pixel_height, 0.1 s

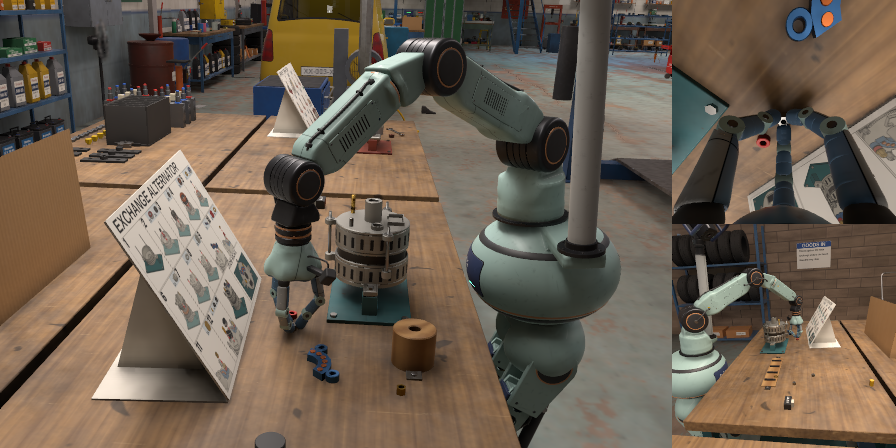R -60 520 993, -1 100 0, -98 -1 -20, 8, tips 0 -13 146, 10 6 146, -10 6 146. Base. Camera 536, 1 32 95, 100 -3 0

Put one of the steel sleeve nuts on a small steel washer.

R291321016500500500492t500510495i486493492m513493492
